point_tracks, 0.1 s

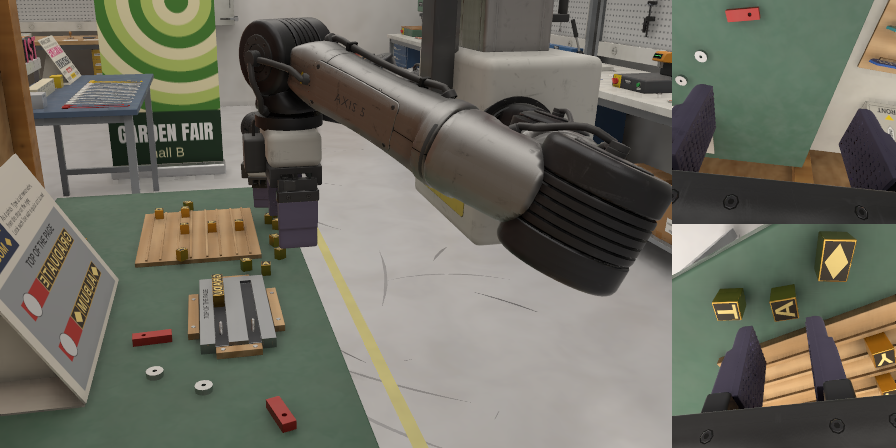R -175 -59 1622, 1 94 34, -6 34 -94, 33. L -49 -6 730, 0 94 34, 19 33 -92, 94. Base. Camera 551, 0 -94 -34
0: (260.3, 150.2, 1.581)
1: (264.4, 195.4, 1.647)
2: (260.9, 202.2, 1.597)
10: (287.6, 107.5, 0.690)
11: (297.8, 236.1, 0.678)
12: (284.0, 201.9, 0.783)
base: (0.000, 0.000, 0.000)

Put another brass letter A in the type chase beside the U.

0: (260.5, 153.6, 1.582)
1: (264.6, 198.7, 1.648)
2: (261.1, 205.5, 1.598)
10: (287.4, 107.4, 0.690)
11: (297.6, 236.0, 0.678)
12: (283.8, 201.8, 0.783)
